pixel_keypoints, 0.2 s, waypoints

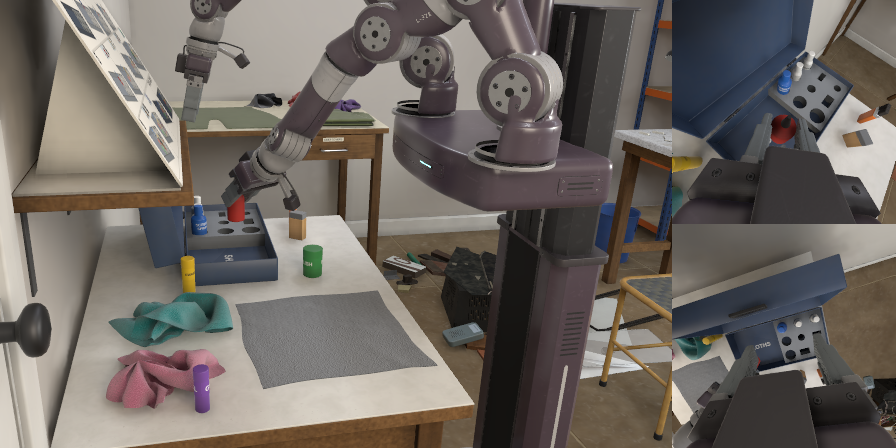R -313 -242 1403, -24 92 30, -13 -34 93, 80. L -206 -57 1351, -55 42 72, 71 -23 67, 34. Base. Camera 574, 3 -94 -35

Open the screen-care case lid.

R364249500352339500356326500 L424408532407445528389452532 B500500500
